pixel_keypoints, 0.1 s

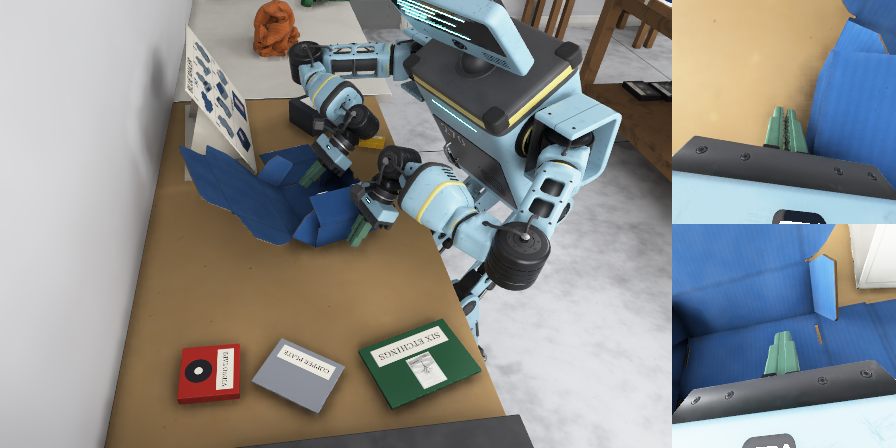R -79 -108 1334, -69 70 17, -45 -60 66, 0. L 41 35 1181, -44 78 44, -42 -61 67, 5. Base. Camera 841, 3 -75 -66

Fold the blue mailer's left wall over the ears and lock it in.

R501387501469441501467435501 L551460471522518474528534467 B500500500
